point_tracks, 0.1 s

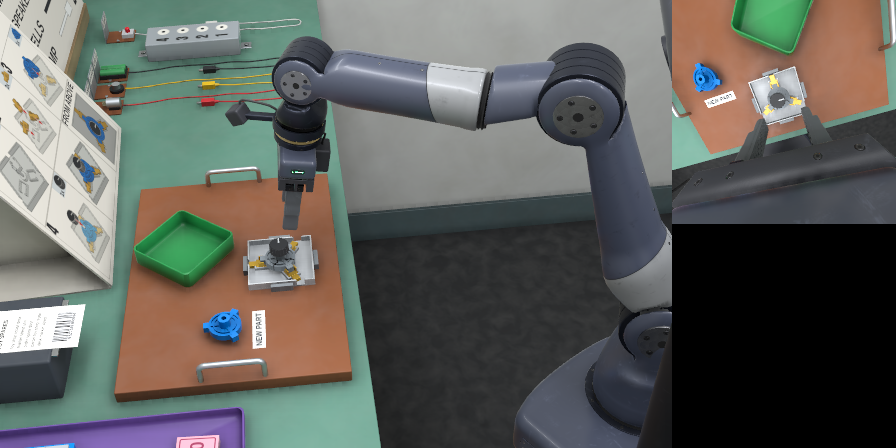R -65 -23 1281, -11 75 65, -6 -65 75, 50. Base. Camera 934, -5 -76 -65
0: (296.5, 137.2, 1.203)
1: (289.6, 222.7, 1.254)
2: (288.7, 190.8, 1.307)
base: (0.000, 0.000, 0.000)

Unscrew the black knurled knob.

0: (271.2, 154.0, 1.209)
1: (274.1, 238.6, 1.261)
2: (275.8, 206.3, 1.314)
